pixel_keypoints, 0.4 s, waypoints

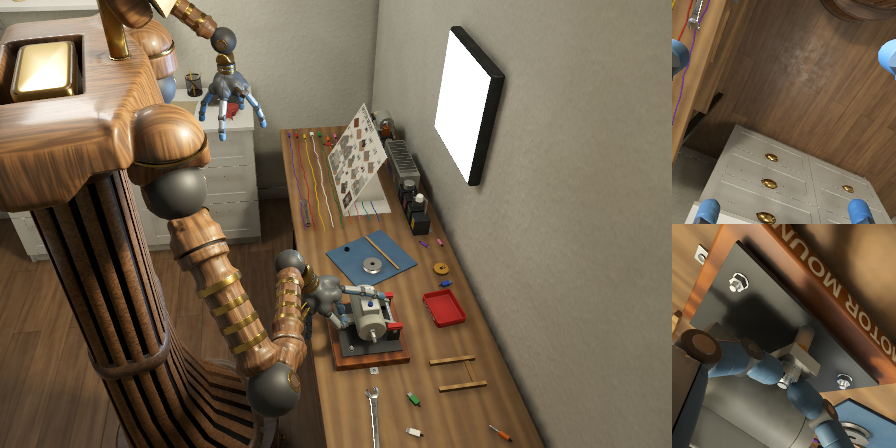R 26 277 1615, 53 60 60, -14 -64 76, 11, tips 0 -14 164, 129 0 171, 2 16 163, -130 1 170. L -362 -362 1897, -2 77 64, -16 63 -76, 195, tips 0 110 179, 110 0 179, 0 -110 179, -110 0 179. Base. Camera 2166, 2 -77 -64

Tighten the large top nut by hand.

R486600510506642503508634498t500526473i500500500m498463463r508499505 L393297500 B500500500
